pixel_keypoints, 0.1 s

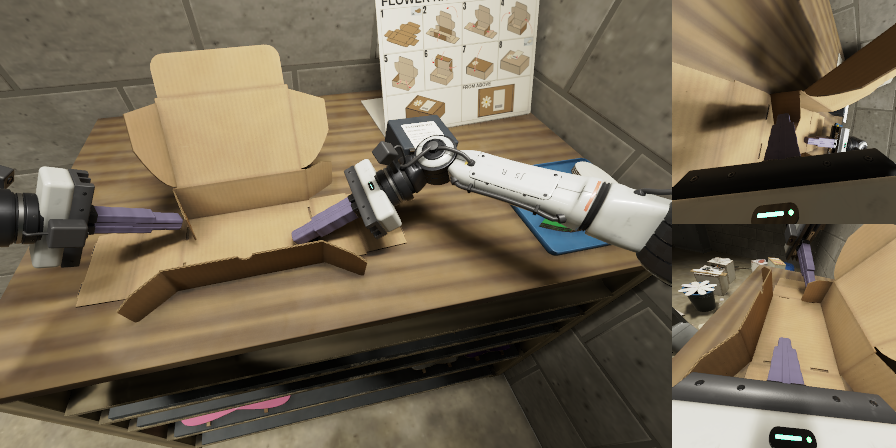R -62 22 539, -85 47 24, -24 -75 61, 0. L -277 -4 516, 62 1 78, 43 -84 -33, 0. Base. Head -3 50. Camera 1265, 0 -65 -76

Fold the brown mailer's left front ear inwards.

R522482528469540531466523536 L210477398315490422309509422 B500500500 E501500
